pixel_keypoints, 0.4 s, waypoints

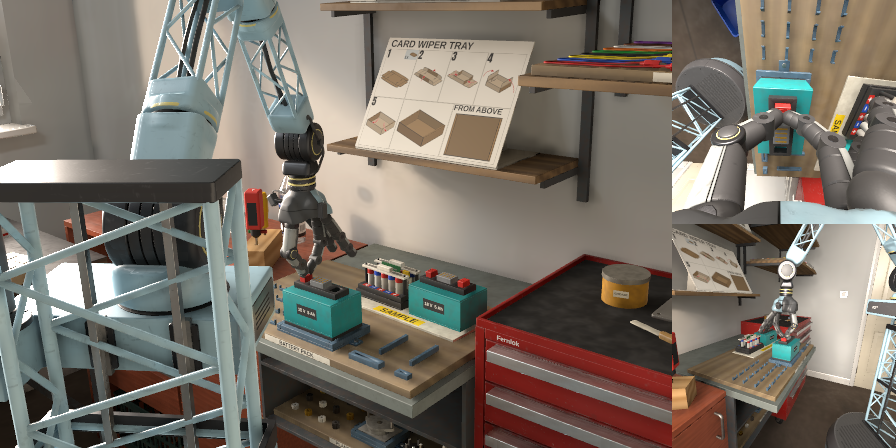R -64 91 1720, 5 95 31, 68 -25 69, 0, tips 0 -12 176, 30 113 166, 0 7 177, -30 114 166. Base. Camera 1633, -4 -95 -31

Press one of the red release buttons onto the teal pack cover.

R467494503467574503473570503t500520490i500496503m500471484r500496503 B500500500
